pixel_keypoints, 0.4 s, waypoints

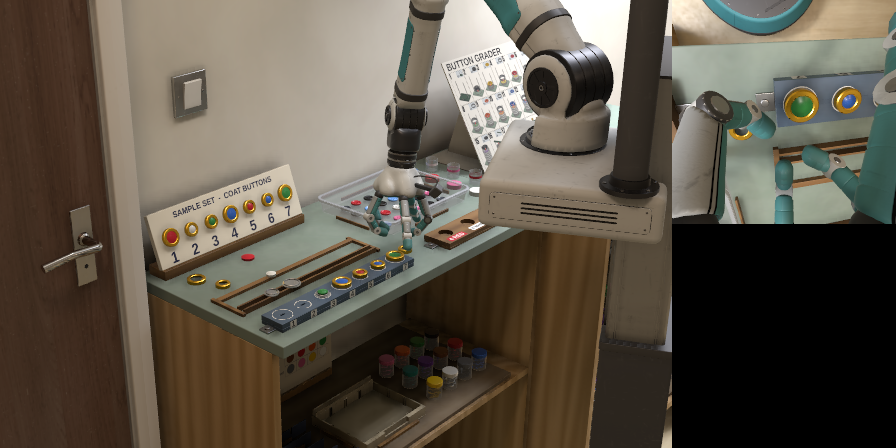R 122 23 2192, -8 96 27, -99 -11 13, 35, tips 0 -26 133, 113 -36 129, 15 21 132, -15 21 132, -111 -36 131. Base. Camera 955, -1 -92 -40

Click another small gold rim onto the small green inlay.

R568445515581525521553523521t500501500i500500500m500500500r500499500l498500498 B500500500
